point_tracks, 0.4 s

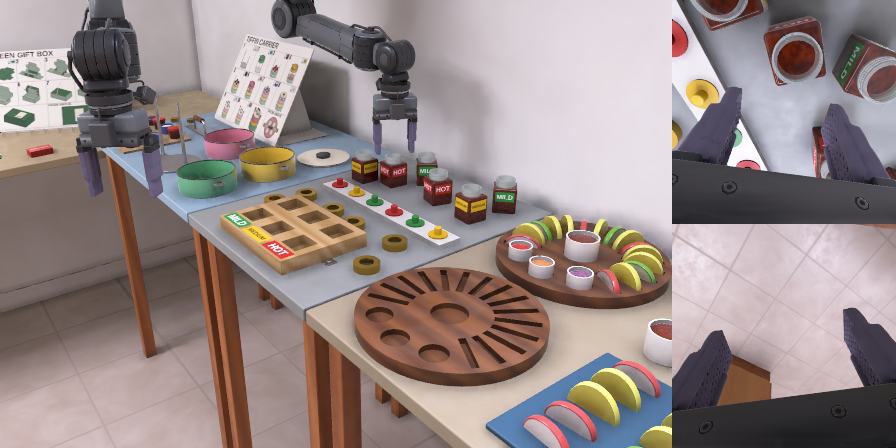R -338 -59 1023, 5 93 38, 98 2 -18, 94. L 137 -180 1496, 3 91 42, 100 -6 7, 68. Base. Camera 573, -3 -91 -42
0: (111.0, 112.3, 0.977)
1: (92.0, 185.9, 1.033)
2: (157.5, 186.9, 1.012)
10: (393.9, 95.5, 1.446)
11: (412.0, 145.2, 1.499)
12: (374.9, 147.2, 1.493)
base: (0.000, 0.000, 0.000)

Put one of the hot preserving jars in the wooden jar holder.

0: (111.1, 112.3, 0.978)
1: (92.0, 185.9, 1.033)
2: (157.6, 186.8, 1.012)
10: (393.6, 94.9, 1.471)
11: (408.1, 148.2, 1.494)
12: (378.9, 141.5, 1.549)
